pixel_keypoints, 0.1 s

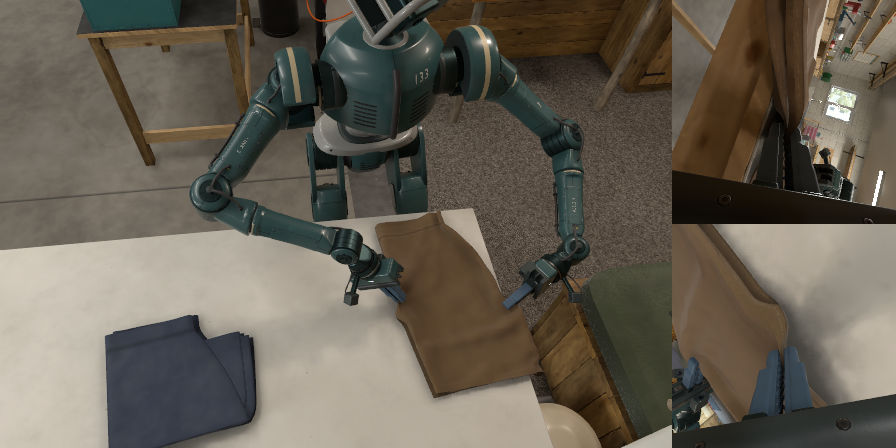R 147 169 1175, 60 58 55, -76 18 63, 4. L 405 188 1173, -79 59 -14, -18 -45 -87, 4. Base. Camera 1086, 0 -58 -82

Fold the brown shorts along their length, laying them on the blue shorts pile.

R527565504563603497558606494 L707572500671617503670619497 B500500500
